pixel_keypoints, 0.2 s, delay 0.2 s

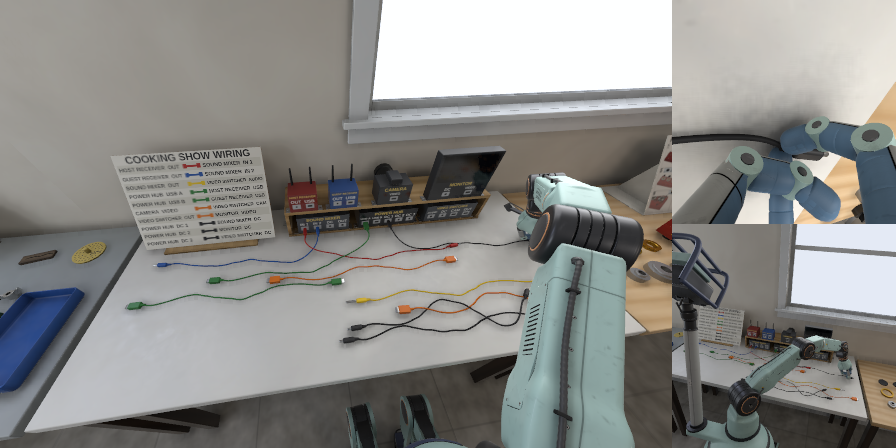R 675 64 779, 39 67 64, 92 -22 -33, 14, tips 0 27 99, 8 2 132, -9 2 132. Base. Head -8 45. Camera 596, 0 -71 -71

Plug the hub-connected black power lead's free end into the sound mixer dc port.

R701478456689516460696514467t500500500i491499495m509499495 B500500500 E500500
